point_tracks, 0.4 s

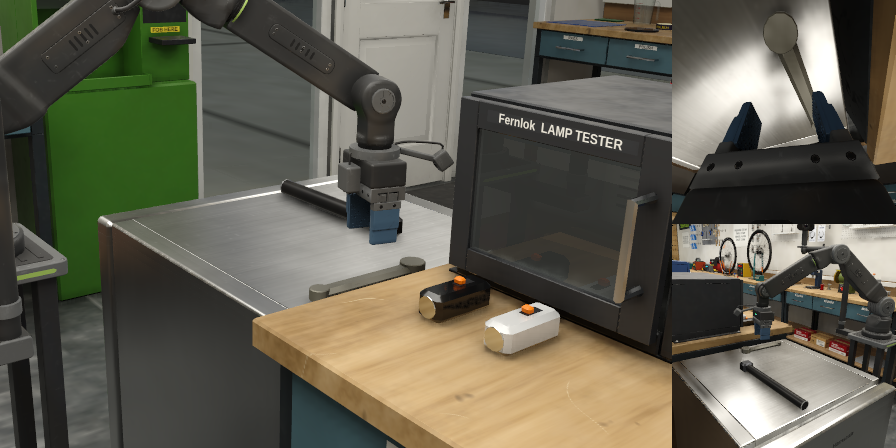R 50 4 1213, -3 95 31, 40 30 -87, 64. Camera 457, 3 -95 -31
0: (373.8, 142.6, 1.176)
1: (357.8, 217.0, 1.250)
2: (383.6, 234.9, 1.177)

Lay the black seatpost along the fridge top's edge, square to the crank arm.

0: (366.2, 126.0, 1.238)
1: (359.6, 197.6, 1.315)
2: (366.6, 214.1, 1.235)
